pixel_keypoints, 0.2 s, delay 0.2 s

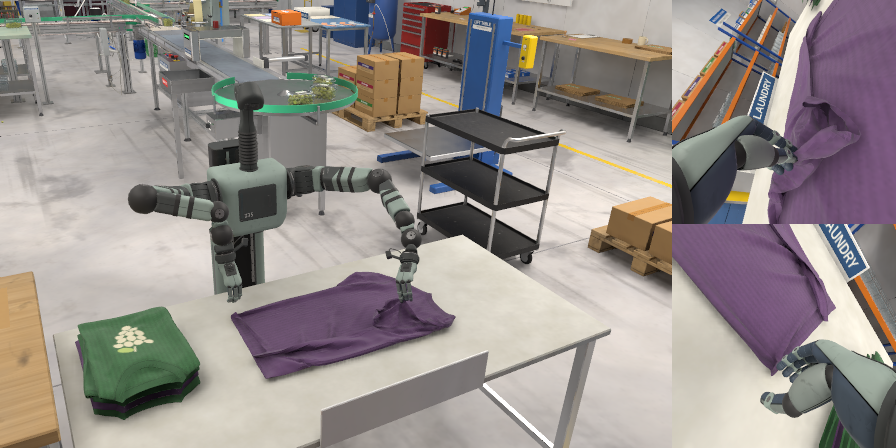R -334 224 1952, -19 74 64, 48 64 -60, 34, tips 13 16 104, 17 62 105, 3 63 105, -10 63 103. L 221 243 1961, 9 98 18, 36 -20 91, 0, tips 13 -39 105, 18 -46 107, 4 -33 103, -11 -38 102. Base. Camera 1925, 2 -90 -43

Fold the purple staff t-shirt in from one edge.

R400563500393591502401612499t500500500i500501500m500500500r500500500 L569551526569604521569606521t505467481i498522489m501504498r500499500 B500500500
